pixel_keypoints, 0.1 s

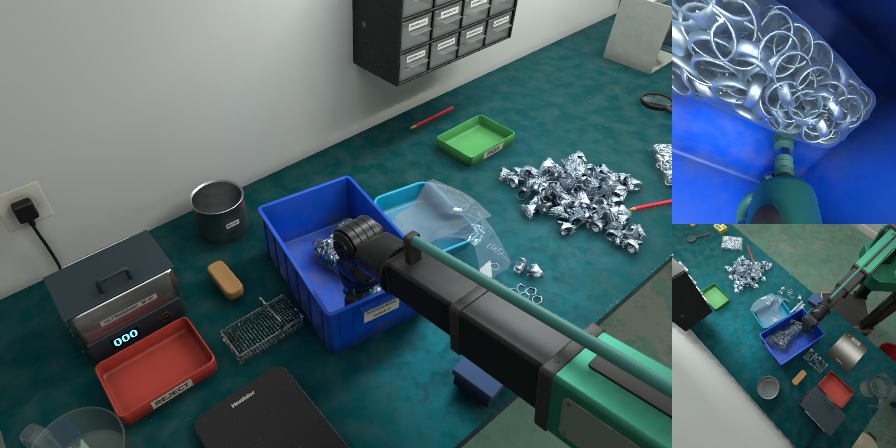R 43 168 985, 3 73 68, 96 17 -23, 0. Camera 798, -4 -73 -68

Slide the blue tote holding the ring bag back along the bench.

R531582482525644483535648484
